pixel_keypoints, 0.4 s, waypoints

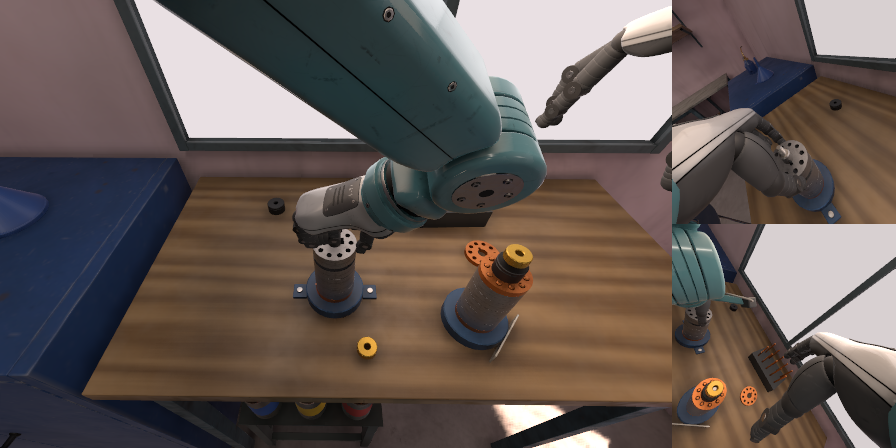R 251 -76 272, 0 69 72, -40 -66 63, 96, tips 15 -12 123, 21 106 124, 4 106 125. L -2 25 381, 3 50 87, 99 9 -8, 34, tips 15 -13 124, 15 -79 125, 7 -45 63. Base. Head 1 46. Camera 1266, 0 -69 -72

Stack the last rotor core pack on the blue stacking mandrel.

R877131492839427495713336496t500500500 L493454521515535516480530514t501500500i500501500m500500500 B499500500 E499498
